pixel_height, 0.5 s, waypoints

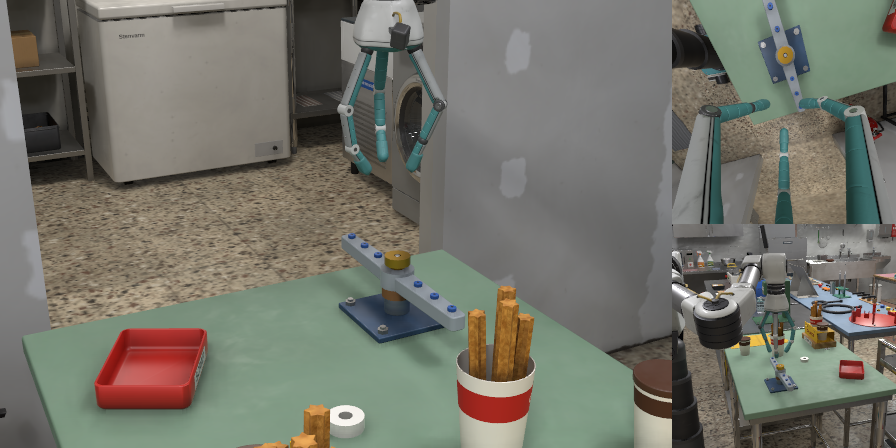R 61 344 1131, 0 100 0, -92 0 39, 52, tips 0 -31 200, 29 17 200, -28 17 200. Base. Camera 522, 0 36 93, 100 1 0

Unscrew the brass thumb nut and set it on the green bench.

R399219128500565501491t500501500i497497500m503497500 B500500500
